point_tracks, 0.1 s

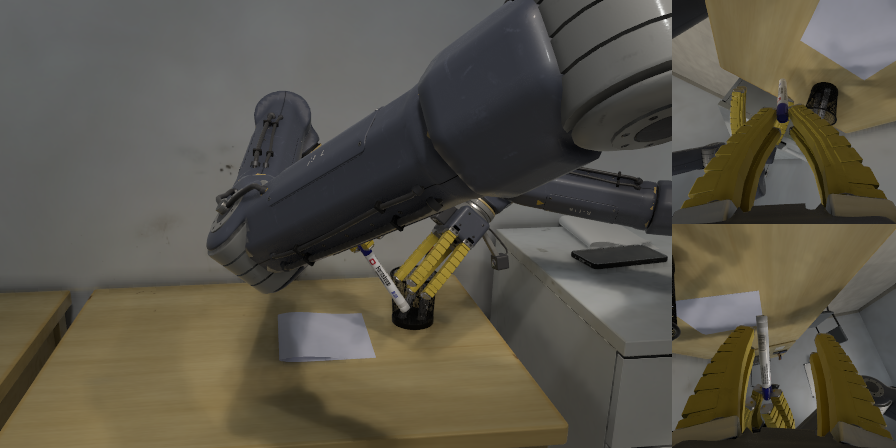R 123 102 1047, -65 75 -11, 14 -3 -99, 74. L 54 30 1064, 58 79 20, -49 14 86, 11. Camera 1275, 0 -96 -29
0: (456.8, 230.1, 1.061)
1: (403.5, 283.6, 1.094)
2: (418.1, 287.5, 1.001)
10: (325.4, 182.9, 1.040)
11: (362.7, 242.0, 1.077)
12: (372.8, 239.8, 1.051)

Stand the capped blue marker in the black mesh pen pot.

0: (478.9, 222.3, 1.060)
1: (422.0, 275.7, 1.110)
2: (445.1, 279.5, 0.981)
10: (348.0, 162.4, 1.048)
11: (376.8, 225.0, 1.088)
12: (384.1, 224.5, 1.071)
